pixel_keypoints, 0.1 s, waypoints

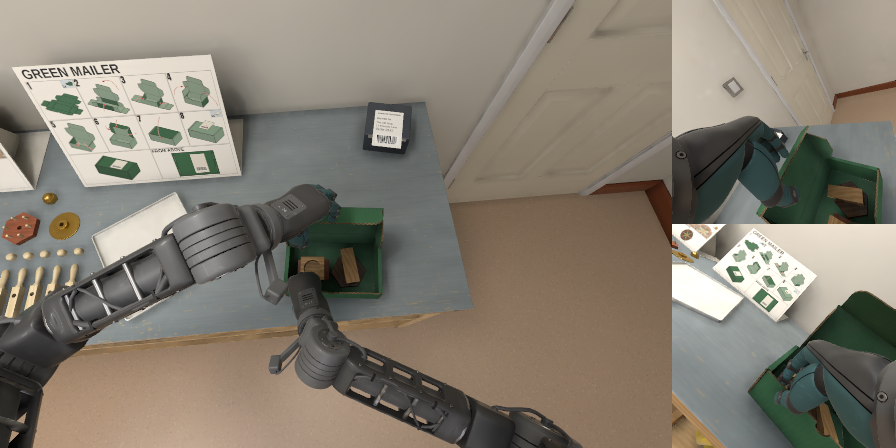R -74 153 730, -5 20 98, -27 -94 18, 0, tips 17 43 123, 22 56 125, 4 51 125, -12 47 121. L -31 7 566, 13 28 95, -66 74 -13, 45, tips 15 -17 125, 21 -76 125, 3 -78 126, -12 -76 122. Base. Head 0 69. Camera 1616, 0 -36 -93

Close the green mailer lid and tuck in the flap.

R463603504467609503465596503t492529484i497479489m501490494r501497498 L489429542486508512501458540t499500499i500499500m500502499r499499499 B500500500 E501500
